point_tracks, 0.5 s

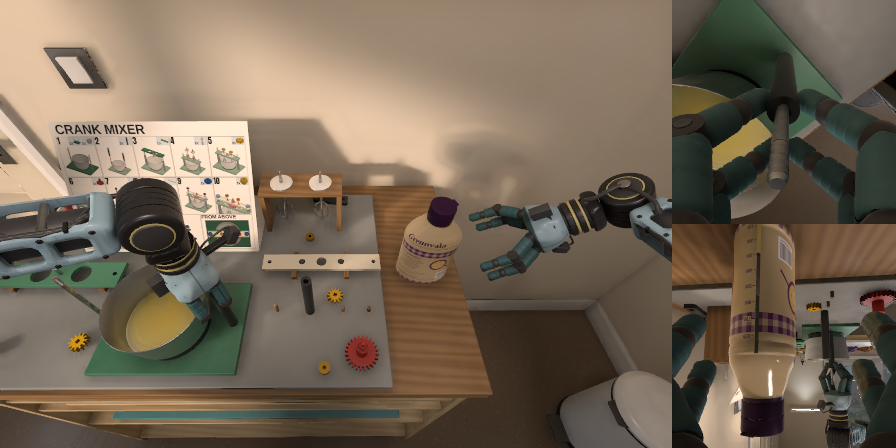R 291 40 619, -77 35 53, -9 77 -63, 100, tips 18 -58 131, 19 58 131, -19 58 131, -19 -59 131. L -217 130 536, -2 63 78, 71 55 -43, 15, tips 19 15 131, 19 -16 131, -19 -7 128, -19 8 128. Base. Head 0 50. Camera 1500, 0 -64 -77
0: (554.1, 222.2, 0.555)
1: (478.0, 220.1, 0.657)
2: (490.8, 270.2, 0.580)
3: (0.018, -0.058, 0.131)
4: (0.019, 0.058, 0.131)
5: (-0.019, 0.058, 0.131)
6: (-0.019, -0.059, 0.131)
10: (181.3, 262.2, 0.443)
11: (212.4, 306.8, 0.529)
12: (201.5, 293.3, 0.544)
13: (0.019, 0.015, 0.131)
14: (0.019, -0.016, 0.131)
15: (-0.019, -0.007, 0.128)
16: (-0.019, 0.008, 0.128)
base: (0.000, 0.000, 0.000)
head: (0.002, 0.873)

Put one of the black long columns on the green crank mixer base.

0: (554.1, 222.1, 0.555)
1: (478.0, 220.1, 0.657)
2: (490.8, 270.2, 0.581)
4: (0.019, 0.059, 0.131)
10: (183.7, 265.6, 0.450)
11: (211.7, 306.2, 0.539)
12: (205.4, 298.4, 0.547)
13: (0.019, 0.009, 0.129)
14: (0.019, -0.005, 0.127)
15: (-0.019, -0.006, 0.127)
16: (-0.019, 0.007, 0.127)
